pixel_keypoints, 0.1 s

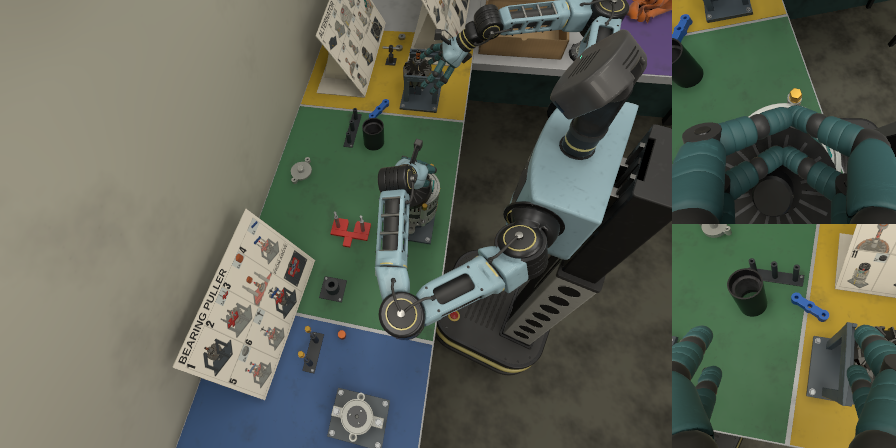R 285 -468 1306, -57 34 75, 7 -89 46, 108, tips 19 -62 131, 19 62 131, -19 62 131, -19 -62 131. L 228 -149 1160, 42 -22 88, 87 38 -32, 0, tips 18 8 124, 19 -1 121, -19 -6 124, -19 4 124. Base. Camera 1198, -12 -46 -88

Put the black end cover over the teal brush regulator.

R621235500591298498590249502i500500500r500500500 L570428506589424502574416508t500514507i500481510m500488507r500514507 B500500500
